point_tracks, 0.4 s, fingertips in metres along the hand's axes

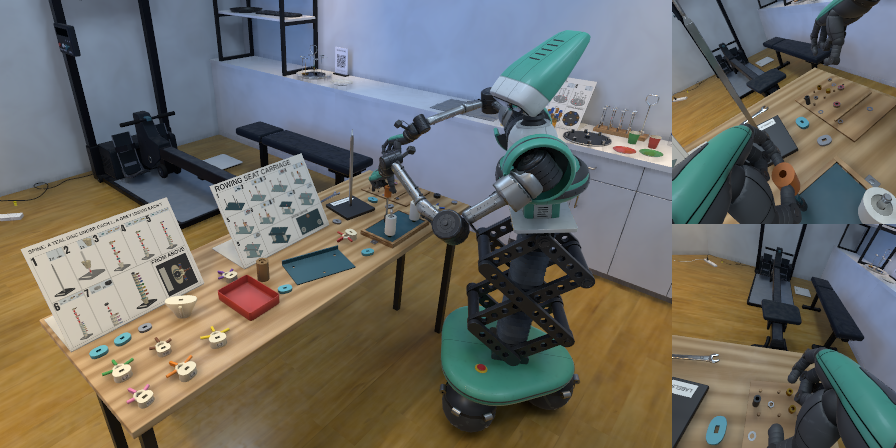R 224 -277 2058, -32 89 33, -46 -45 77, 34, tips 16 13 110, 15 80 110, 6 44 74, -10 40 66, -21 39 60. L 200 -128 1824, 28 73 62, 53 42 -74, 12, tips 17 -28 107, 18 -64 108, 6 -45 63, -10 -43 56, -22 -42 50. Base. Camera 940, 1 -87 -49
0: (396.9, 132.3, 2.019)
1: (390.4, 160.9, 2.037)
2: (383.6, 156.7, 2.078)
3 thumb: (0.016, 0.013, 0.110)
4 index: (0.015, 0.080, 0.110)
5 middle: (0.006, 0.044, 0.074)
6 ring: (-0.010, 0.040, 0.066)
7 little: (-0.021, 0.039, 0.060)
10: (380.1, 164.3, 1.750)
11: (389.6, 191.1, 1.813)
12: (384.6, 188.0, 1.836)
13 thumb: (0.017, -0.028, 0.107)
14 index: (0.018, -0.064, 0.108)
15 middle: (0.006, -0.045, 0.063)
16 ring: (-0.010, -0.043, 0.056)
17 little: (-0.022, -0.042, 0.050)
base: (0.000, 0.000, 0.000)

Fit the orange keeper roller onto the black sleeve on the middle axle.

5 middle: (0.006, 0.044, 0.075)
6 ring: (-0.010, 0.040, 0.065)
7 little: (-0.021, 0.039, 0.059)
10: (379.6, 174.9, 1.770)
11: (388.1, 200.4, 1.837)
12: (385.0, 198.4, 1.852)
13 thumb: (0.018, -0.035, 0.104)
14 index: (0.019, -0.055, 0.104)
15 middle: (0.006, -0.045, 0.062)
16 ring: (-0.011, -0.042, 0.056)
